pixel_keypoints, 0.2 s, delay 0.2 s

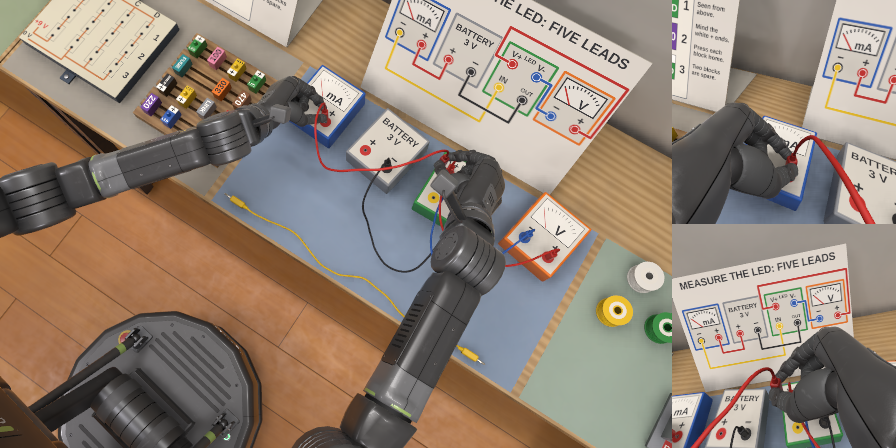R 172 -94 916, -38 -38 84, 83 -54 14, 0, tips 16 36 124, 18 58 126, 7 45 62, -10 43 55, -22 42 51. L -28 -203 1075, 69 18 70, -1 97 -24, 0, tips 15 -37 124, 16 -57 125, 7 -45 63, -10 -43 56, -22 -42 51. Base. Camera 1873, -1 -26 -96

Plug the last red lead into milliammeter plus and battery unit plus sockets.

R656446500603414499616402500t502514496i501486495m500500500r500500500l500500500 L433301503484341503484325503t504469485i506531483m500500500r500501500l501500500 B500500500
